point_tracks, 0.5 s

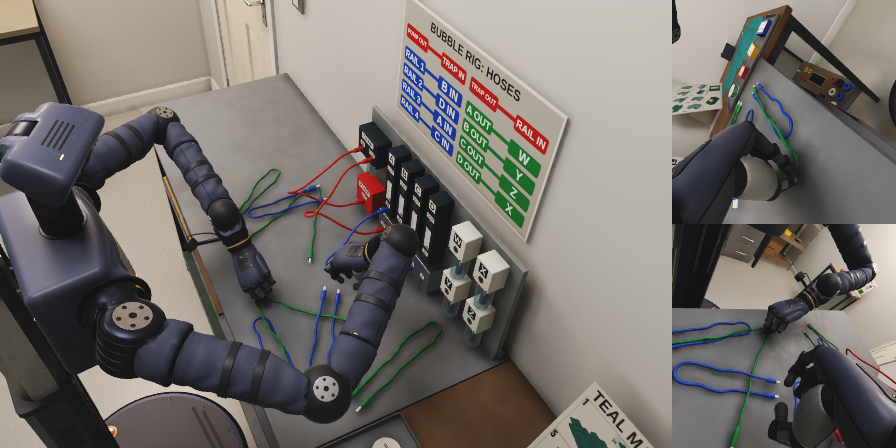R 29 134 1279, 4 65 76, -87 -36 35, 11, tips 17 28 107, 17 65 108, 7 44 74, -10 40 66, -21 39 59. L -183 173 1436, 30 61 74, -30 -67 68, 0, tips 17 -40 125, 20 -54 127, 6 -43 70, -10 -40 63, -21 -39 56. Base. Camera 1157, 0 -71 -71
0: (346.9, 251.1, 1.188)
1: (354.6, 287.7, 1.273)
2: (342.0, 282.0, 1.284)
3: (0.017, 0.028, 0.107)
4: (0.017, 0.065, 0.108)
5: (0.007, 0.044, 0.074)
6: (-0.010, 0.040, 0.066)
7: (-0.021, 0.039, 0.059)
10: (239.1, 266.8, 1.348)
11: (258.9, 290.9, 1.443)
12: (260.6, 297.1, 1.430)
13: (0.017, -0.040, 0.125)
14: (0.020, -0.054, 0.127)
15: (0.006, -0.043, 0.070)
16: (-0.010, -0.040, 0.063)
17: (-0.021, -0.039, 0.056)
base: (0.000, 0.000, 0.000)

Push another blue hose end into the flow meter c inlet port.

0: (346.9, 251.0, 1.188)
1: (354.6, 287.6, 1.274)
2: (342.0, 281.9, 1.285)
5: (0.007, 0.044, 0.073)
7: (-0.021, 0.040, 0.059)
10: (224.9, 258.9, 1.366)
11: (245.0, 283.0, 1.462)
12: (246.6, 289.2, 1.448)
13: (0.018, -0.063, 0.115)
14: (0.020, -0.030, 0.116)
15: (0.006, -0.044, 0.064)
16: (-0.010, -0.040, 0.058)
17: (-0.021, -0.041, 0.053)
